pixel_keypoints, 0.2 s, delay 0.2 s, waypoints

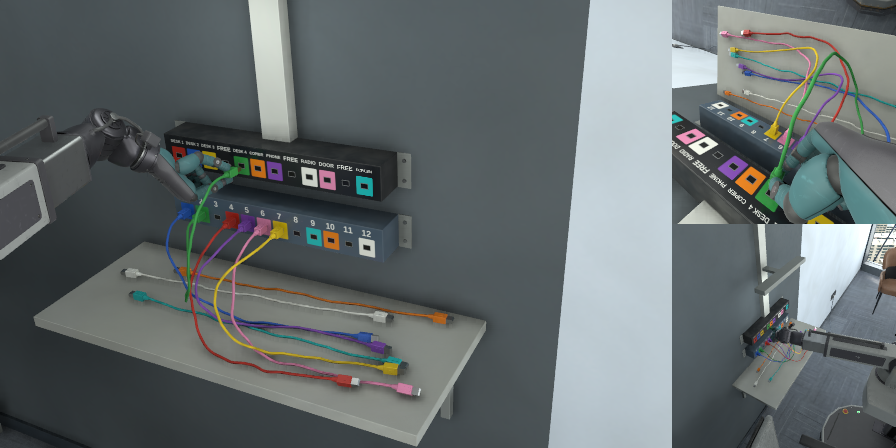R -202 -96 1413, 81 -28 52, 16 95 27, 0, tips 20 42 119, 15 64 122, 7 32 70, -8 29 64, -17 31 56. Base. Camera 820, -5 -89 -46

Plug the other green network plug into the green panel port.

R328441501389411502390427502t501519490i505474491m500500500r500500499l501500501 B500500500
